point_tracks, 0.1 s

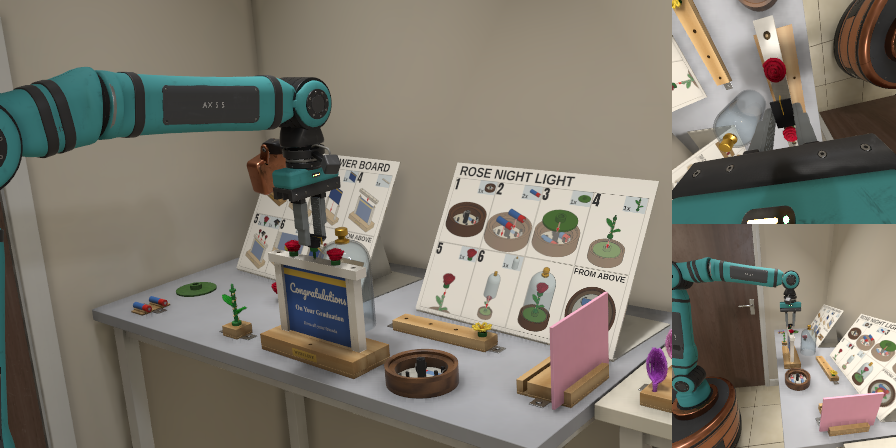R -40 20 1469, 9 96 25, -70 24 -67, 25. Camera 595, -9 -97 -25
0: (304.2, 164.8, 1.439)
1: (320.7, 231.3, 1.485)
2: (301.2, 238.0, 1.454)

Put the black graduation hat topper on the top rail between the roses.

0: (304.6, 170.8, 1.442)
1: (320.4, 237.3, 1.486)
2: (302.4, 243.6, 1.458)
